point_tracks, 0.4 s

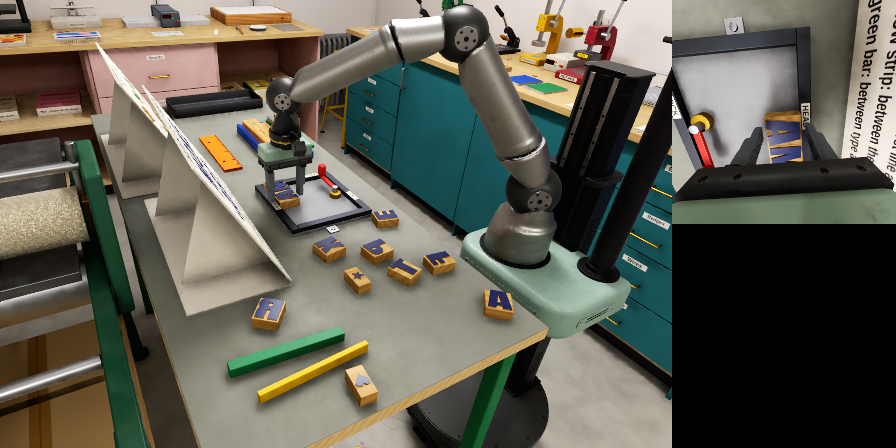R -116 -73 1062, -5 84 54, -87 23 -44, 60. Base. Camera 556, 5 -84 -54
0: (284.2, 142.7, 0.997)
1: (300.3, 187.9, 1.079)
2: (268.5, 194.8, 1.044)
base: (0.000, 0.000, 0.000)

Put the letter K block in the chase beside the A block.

0: (284.0, 141.4, 0.995)
1: (301.1, 186.6, 1.079)
2: (267.3, 193.9, 1.042)
